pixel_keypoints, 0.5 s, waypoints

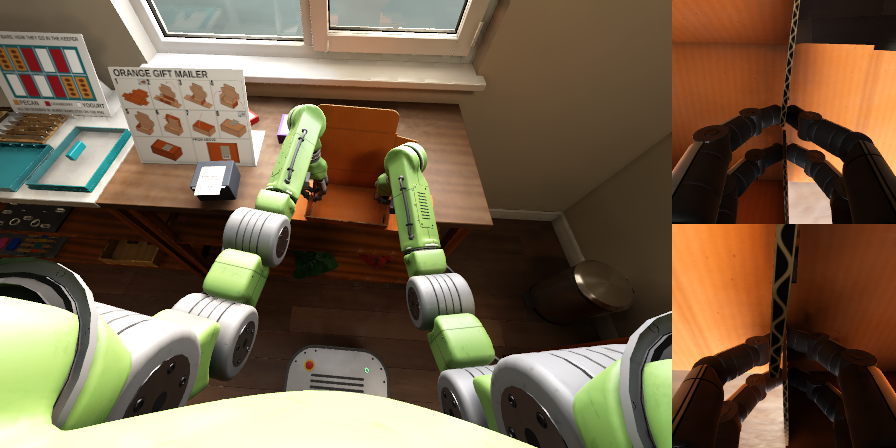R 167 -90 839, 3 20 98, -100 -8 5, 0, tips 18 -6 146, 18 8 146, -18 9 145, -18 -6 146. L -72 -96 819, -1 57 82, -99 -11 7, 0, tips 19 6 147, 18 -8 147, -18 -6 146, -18 8 146. Base. Head 4 59. Camera 698, 0 -51 -86

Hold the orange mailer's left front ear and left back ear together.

R557441501554461501545460500t500509495i500486493m500495498r500507497 L474422485473462489479462490t500491496i500513494m500510495r500490495 B501500500 E500499
